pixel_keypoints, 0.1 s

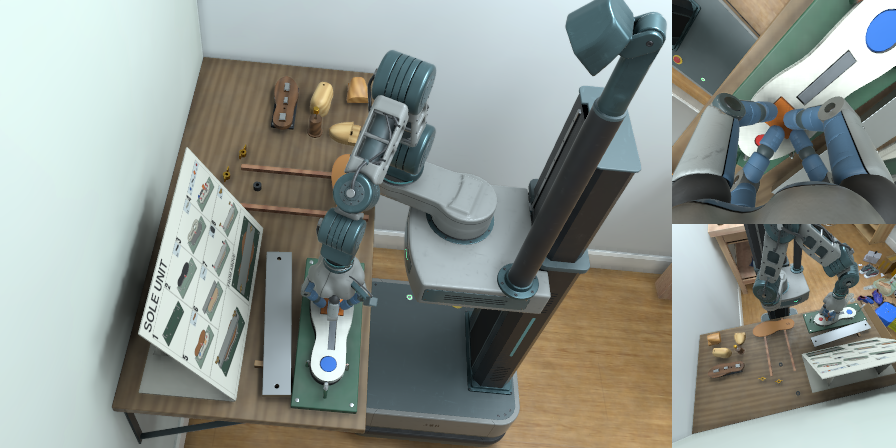R -6 165 1493, -7 58 81, -100 -9 -2, 28, tips 0 -24 157, 13 0 152, 0 23 157, -13 0 152. Base. Camera 1357, 7 -58 -81

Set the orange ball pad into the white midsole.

R500571500504616500489614500t500499500i510500504m500499499r490500504
